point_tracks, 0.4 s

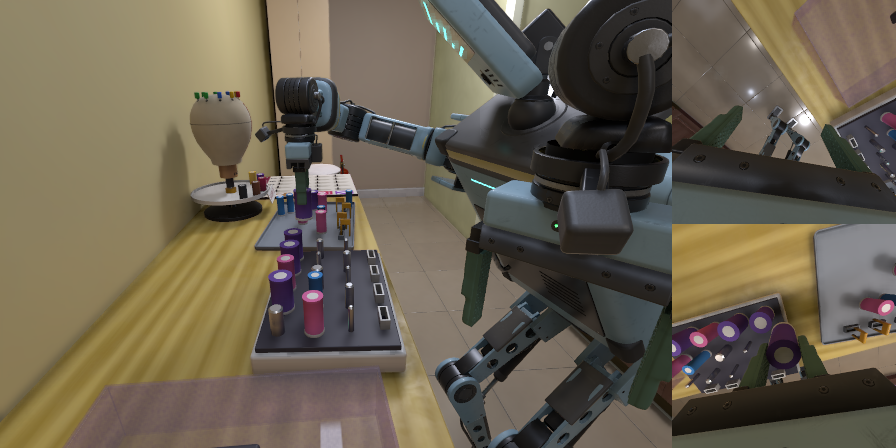R -73 -63 758, 2 92 38, 3 -38 92, 39. L 168 95 273, 2 93 37, -69 -26 68, 110. Base. Camera 414, -2 -93 -38
0: (299.2, 140.0, 0.712)
1: (300.7, 198.9, 0.730)
2: (303.9, 190.7, 0.785)
10: (582.4, 198.9, 0.228)
11: (467.6, 306.8, 0.317)
12: (651.3, 389.2, 0.229)
base: (0.000, 0.000, 0.000)

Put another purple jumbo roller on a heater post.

0: (306.0, 148.5, 0.618)
1: (308.3, 215.5, 0.638)
2: (309.5, 205.5, 0.690)
10: (583.2, 198.5, 0.228)
11: (467.9, 306.4, 0.317)
12: (651.7, 389.0, 0.229)
